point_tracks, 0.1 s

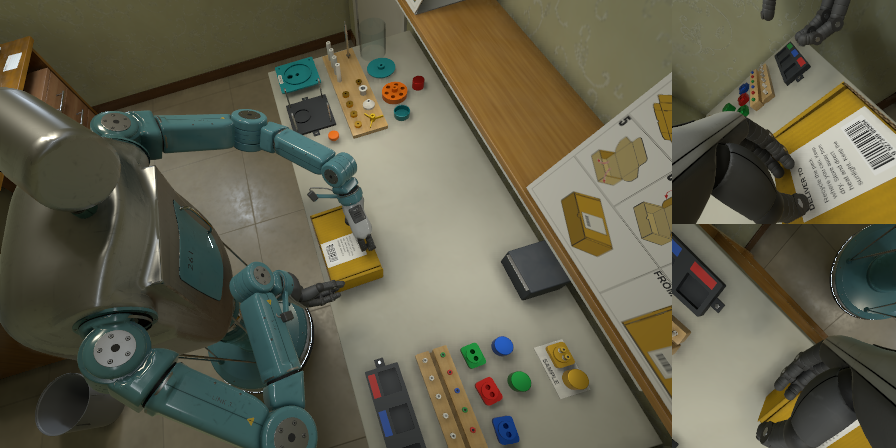R 2 156 849, 94 -15 29, -17 53 83, 38, tips 15 20 125, 21 73 125, 4 73 125. L 67 43 988, 13 45 88, -45 -77 46, 31, tips 15 -25 125, 21 -70 125, 3 -71 126. Base. Camera 993, -13 -45 -88
0: (286.3, 299.1, 0.814)
1: (337.9, 283.6, 0.825)
2: (333.7, 292.6, 0.873)
3: (0.015, 0.020, 0.125)
4: (0.021, 0.073, 0.125)
5: (0.004, 0.073, 0.125)
10: (355.8, 218.6, 0.882)
11: (354.8, 231.4, 1.000)
12: (363.6, 245.7, 0.977)
13: (0.015, -0.025, 0.125)
14: (0.021, -0.070, 0.125)
15: (0.003, -0.071, 0.126)
base: (0.000, 0.000, 0.000)

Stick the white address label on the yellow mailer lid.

0: (286.2, 299.1, 0.814)
1: (337.8, 283.6, 0.825)
2: (333.6, 292.6, 0.873)
3: (0.015, 0.020, 0.124)
4: (0.021, 0.074, 0.126)
10: (350.8, 216.5, 0.882)
11: (350.4, 229.6, 1.000)
12: (359.2, 244.0, 0.976)
13: (0.015, -0.023, 0.125)
15: (0.004, -0.070, 0.126)
